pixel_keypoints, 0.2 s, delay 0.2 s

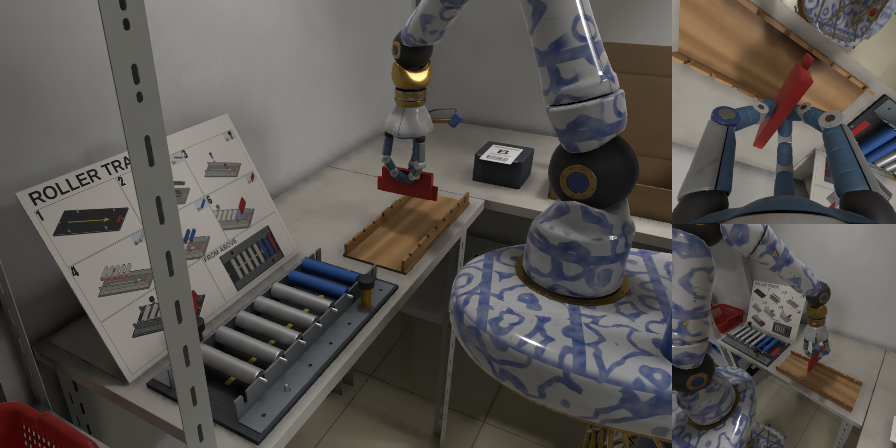R 144 -98 1127, 2 88 47, -52 41 -75, 8, tips 0 -19 147, 6 6 144, -7 6 144. Base. Camera 562, -2 -89 -46

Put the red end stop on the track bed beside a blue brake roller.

R544361427545449428541455432t500520489i496484493m502487495 B500500500
